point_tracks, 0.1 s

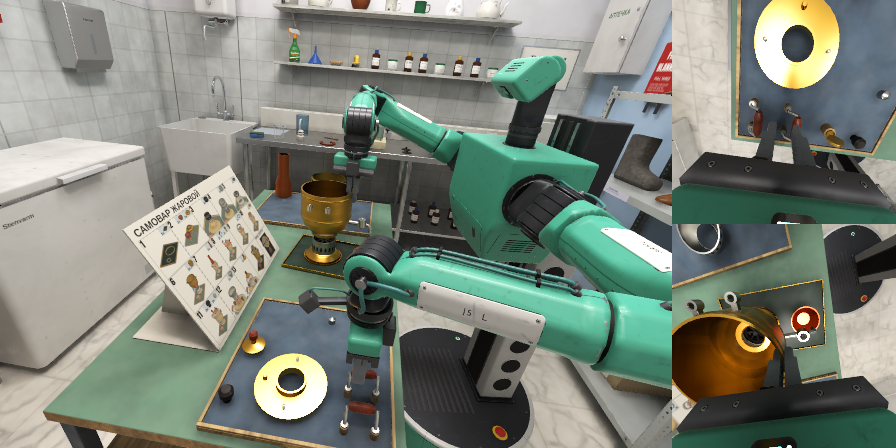R 45 -76 894, -7 89 44, 97 16 -18, 4. L 39 244 530, -7 89 45, 14 -44 89, 23. Base. Camera 541, 8 -89 -44
0: (355.0, 154.8, 0.841)
1: (346.9, 195.8, 0.896)
2: (355.0, 197.0, 0.892)
10: (366.5, 313.4, 0.476)
11: (359.2, 356.9, 0.549)
12: (357.2, 378.2, 0.511)
base: (0.000, 0.000, 0.000)

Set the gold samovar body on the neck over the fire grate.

0: (355.5, 157.6, 0.843)
1: (347.5, 198.3, 0.898)
2: (354.4, 199.5, 0.894)
10: (371.9, 333.1, 0.446)
11: (363.1, 376.8, 0.518)
12: (361.6, 401.0, 0.480)
